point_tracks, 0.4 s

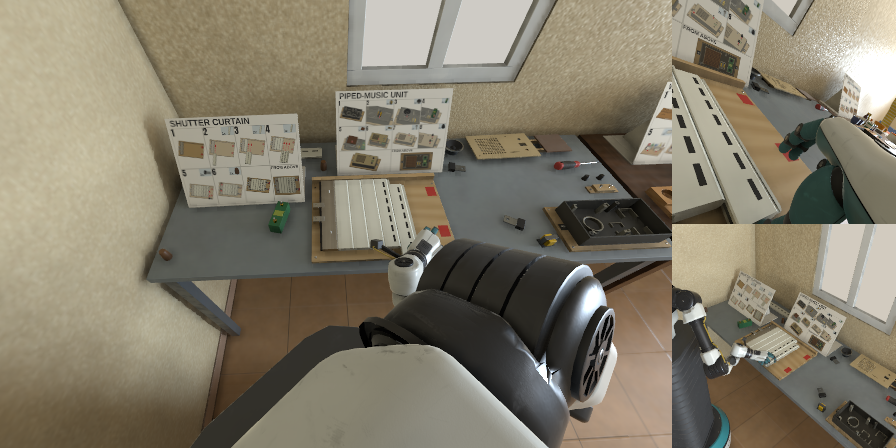R 258 65 833, 22 18 96, 62 -79 1, 72, tips 15 3 125, 23 90 126, 7 90 126, -10 40 66, -22 39 60. Base. Head -42 54. Camera 1542, 0 -58 -81
0: (422.2, 239.3, 0.718)
1: (409.3, 255.7, 0.833)
2: (427.7, 232.1, 0.833)
3: (0.015, 0.003, 0.125)
4: (0.023, 0.090, 0.126)
5: (0.007, 0.090, 0.126)
6: (-0.010, 0.040, 0.066)
7: (-0.022, 0.039, 0.060)
base: (0.000, 0.000, 0.000)
head: (-0.732, 0.944)

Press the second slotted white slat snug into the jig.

0: (418.6, 229.2, 0.736)
1: (406.5, 246.6, 0.851)
2: (424.6, 223.5, 0.852)
4: (0.023, 0.091, 0.126)
5: (0.007, 0.091, 0.126)
7: (-0.021, 0.039, 0.060)
